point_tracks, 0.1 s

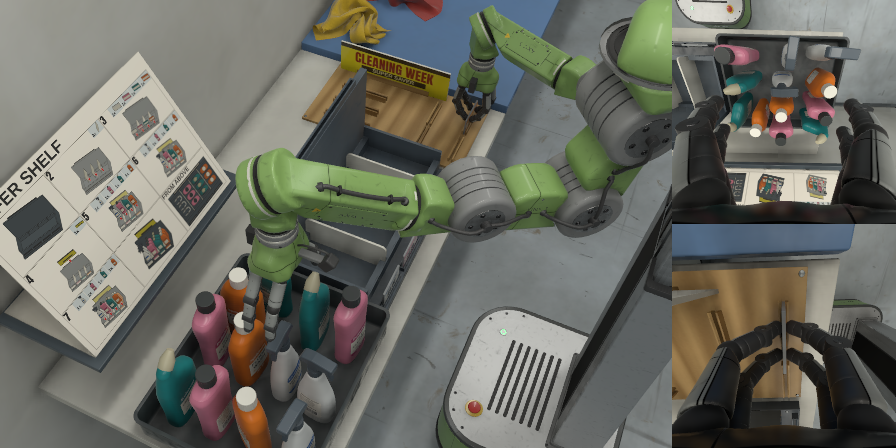R 334 -277 1827, 0 61 79, 90 35 -27, 1, tips 18 -8 147, 18 9 147, -18 9 148, -18 -8 148. L -81 102 1139, 0 61 79, -43 72 -55, 126, tips 18 74 147, 18 -74 147, -18 -74 147, -18 74 147. Base. Camera 1311, 0 -61 -79
0: (478.1, 72.8, 1.732)
1: (466.5, 109.1, 1.830)
2: (474.8, 111.7, 1.824)
3: (0.018, -0.008, 0.147)
4: (0.018, 0.009, 0.147)
5: (-0.018, 0.009, 0.148)
6: (-0.018, -0.008, 0.148)
10: (277.4, 243.8, 1.044)
11: (258.9, 327.4, 1.099)
12: (303.9, 254.5, 1.179)
13: (0.018, 0.074, 0.147)
14: (0.018, -0.074, 0.147)
15: (-0.018, -0.074, 0.147)
16: (-0.018, 0.074, 0.147)
base: (0.000, 0.000, 0.000)

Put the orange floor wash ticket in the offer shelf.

0: (478.2, 73.0, 1.732)
1: (466.8, 109.4, 1.830)
2: (474.5, 111.8, 1.825)
3: (0.018, 0.004, 0.141)
4: (0.018, -0.009, 0.138)
5: (-0.018, -0.011, 0.137)
6: (-0.018, 0.010, 0.137)
10: (277.3, 243.7, 1.044)
11: (258.9, 327.4, 1.099)
12: (303.9, 254.4, 1.179)
